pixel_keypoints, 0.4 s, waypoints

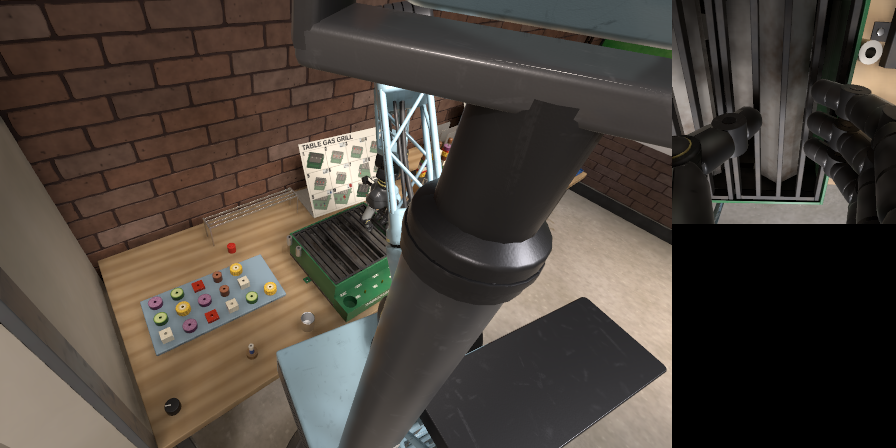R 146 -2 1227, -9 72 69, 80 -36 48, 41, tips 0 -32 175, 30 32 178, 0 32 178, -30 32 178. Base. Camera 947, 9 -73 -68

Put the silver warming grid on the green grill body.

R545458496532501494546490499t500497500i500501500m500501500r500501500 B500500500
